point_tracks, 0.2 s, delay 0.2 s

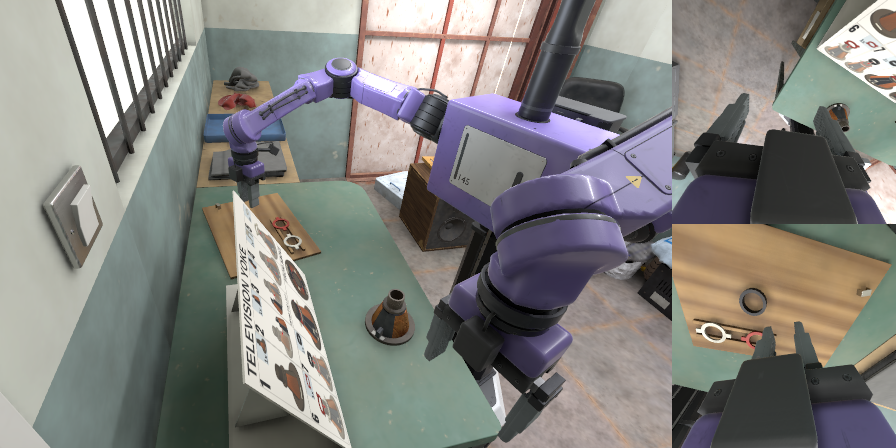R -246 -68 1004, -6 82 57, -79 -39 48, 30. L 149 175 388, -7 81 58, -54 -52 66, 94. Base. Camera 638, 7 -81 -58
0: (244.7, 160.1, 0.935)
1: (254.3, 202.1, 0.992)
2: (242.6, 195.9, 1.016)
10: (509.5, 309.2, 0.319)
11: (432.9, 343.9, 0.426)
12: (516.3, 429.5, 0.350)
base: (0.000, 0.000, 0.000)

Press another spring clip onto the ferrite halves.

0: (214.4, 148.0, 0.992)
1: (224.8, 188.3, 1.050)
2: (214.4, 182.5, 1.073)
10: (509.4, 309.5, 0.319)
11: (432.9, 344.1, 0.426)
12: (516.3, 429.7, 0.350)
